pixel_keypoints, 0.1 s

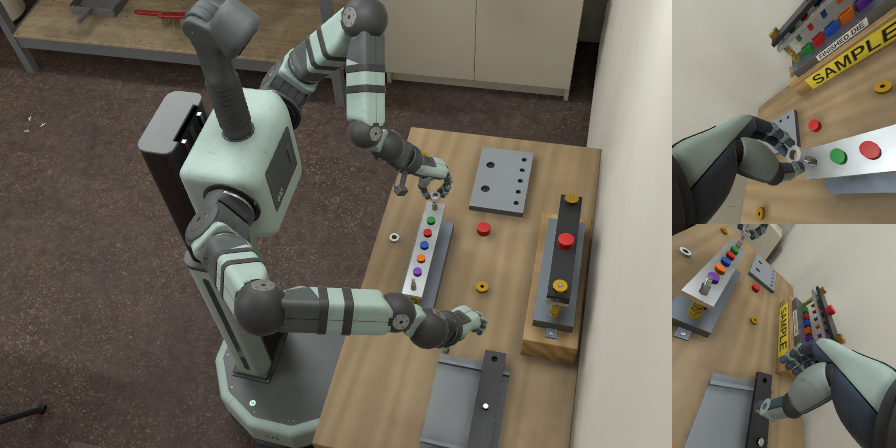R 240 221 1455, 12 61 79, 72 -60 35, 58, tips 13 4 105, 17 74 105, 3 75 106, -10 75 102. L 225 -70 1691, 12 61 78, -97 25 -5, 18, tips 13 -23 105, 20 -55 105, 6 -52 105, -8 -34 54. Base. Camera 1461, -13 -61 -78

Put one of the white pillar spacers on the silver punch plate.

R621619500606688499635646501t500500500i500500500m500500500r500500500 L596404504590460504603455504t500499499i500502499m500502499r500500500 B500500500
